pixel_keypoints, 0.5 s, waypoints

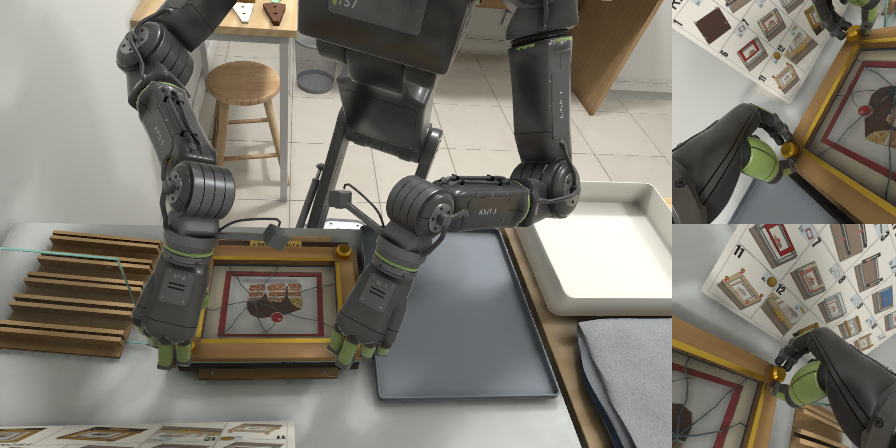R -208 163 625, -24 62 74, -13 74 -66, 22, tips 16 28 124, 24 66 126, 7 64 125, -10 40 62, -22 39 56. L 23 167 648, -9 66 74, 48 -63 61, 24, tips 15 -28 124, 24 -67 125, 6 -68 125, -10 -41 61, -21 -40 56. Base. Camera 1452, 9 -66 -75

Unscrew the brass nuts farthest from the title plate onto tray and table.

R340625484357669487341682516t500512497i499494498m499494498r500500502l501499502 L527607497523672482508677515t500491498i499506499m500506499r500500502l500500502 B500500500
